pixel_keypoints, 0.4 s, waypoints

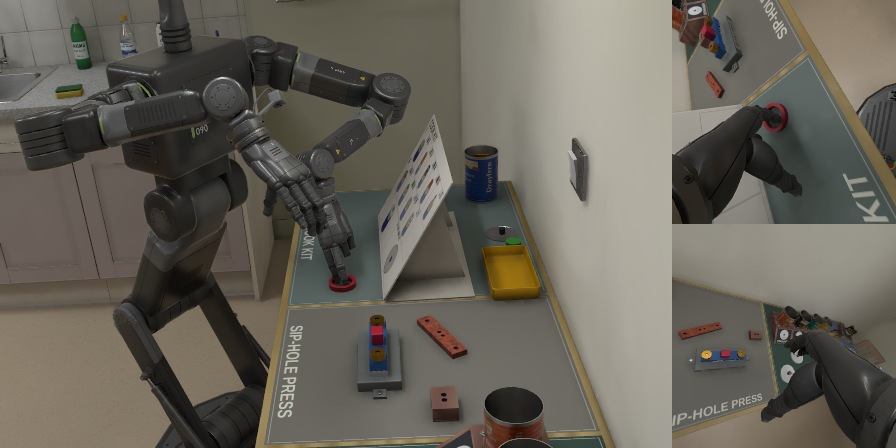R -70 -12 1400, 9 89 44, 79 20 -57, 96, tips 15 -12 123, 21 106 124, 4 106 125, -13 107 122, -28 104 102. L -4 79 1895, 19 68 71, -21 -68 70, 96, tips 9 9 123, 21 -108 123, 5 -131 118, -10 -40 66, -22 -39 59. Base. Camera 925, -8 -90 -43

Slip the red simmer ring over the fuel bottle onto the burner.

R450388500 L486497500492525499502576501t500500500i501513504m495487491l500500500 B500500500
